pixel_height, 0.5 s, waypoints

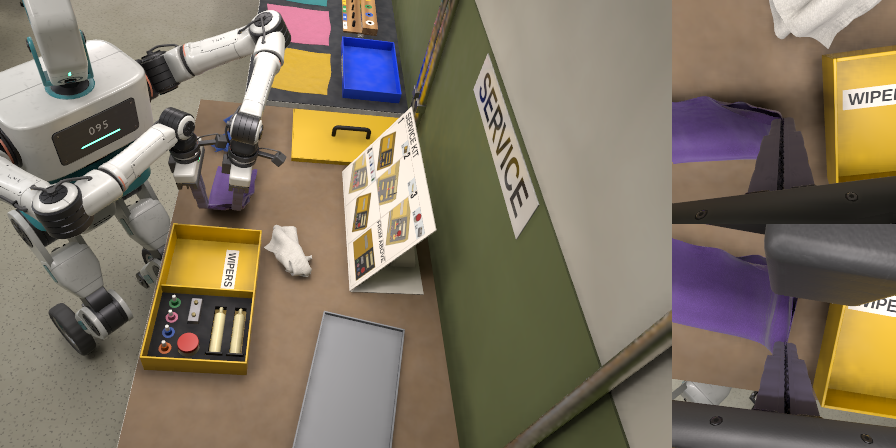R -205 1050 901, 15 99 1, 3 1 -100, 2. L -119 1048 903, -9 100 1, 2 1 -100, 2. Base. Camera 1131, 10 77 63, 99 -13 0

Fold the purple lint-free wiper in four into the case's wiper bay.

R201198091500500500498 L237200093500500500498 B500500500
